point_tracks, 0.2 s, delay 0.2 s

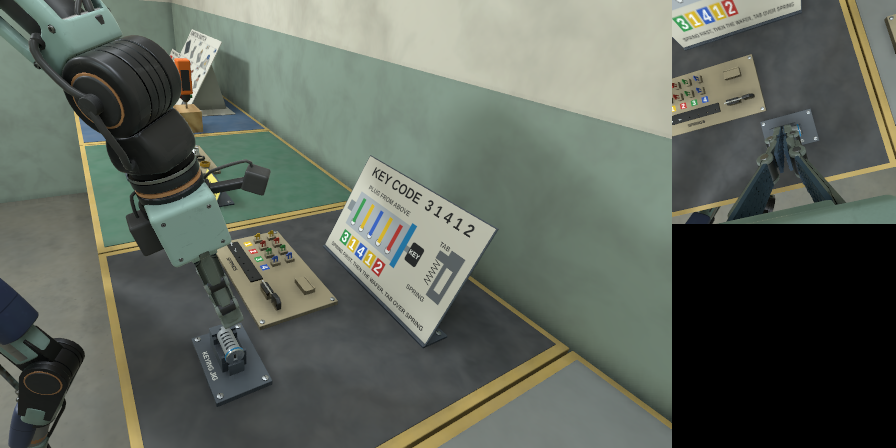R -135 107 500, 14 79 60, 51 46 -72, 2. Camera 437, 9 -87 -49
0: (192.9, 234.3, 0.428)
1: (223.9, 303.1, 0.508)
2: (229.5, 314.0, 0.492)

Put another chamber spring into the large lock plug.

0: (192.1, 248.4, 0.424)
1: (223.8, 316.3, 0.503)
2: (228.9, 326.6, 0.489)
